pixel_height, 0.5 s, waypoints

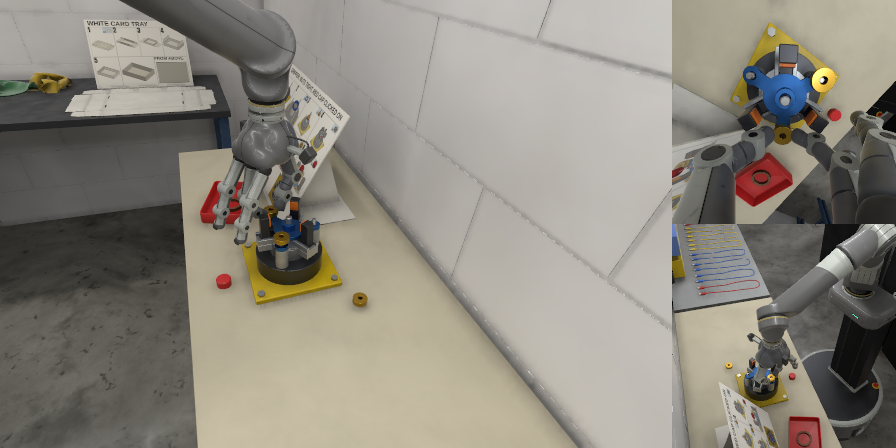R -101 396 580, -1 100 -1, -63 -2 -77, 20, tips 0 -25 175, 30 95 176, 0 19 178, -30 95 177. Camera 523, 4 60 80, 100 -7 0

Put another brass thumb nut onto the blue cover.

R269205127500500500517t500493500i500512493m500510500r500513494
